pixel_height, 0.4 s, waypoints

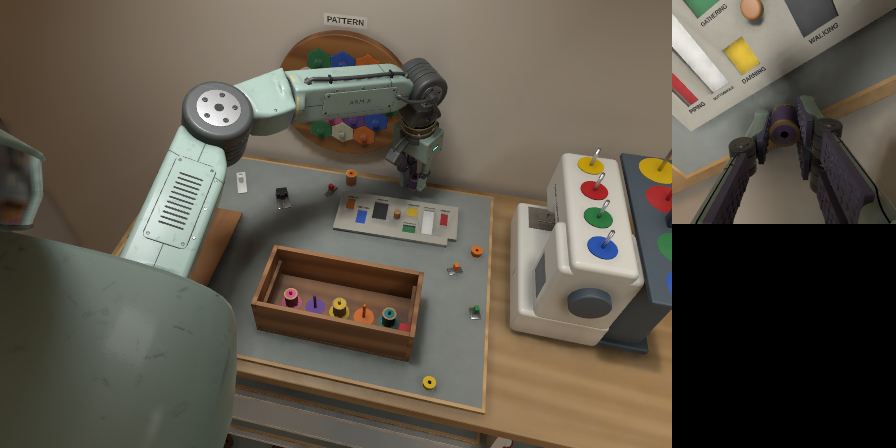R 164 732 757, 8 99 9, -72 0 69, 21. Base. Camera 788, 0 76 65, 100 0 0

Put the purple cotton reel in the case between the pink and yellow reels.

R400181096500517501492 B500500500
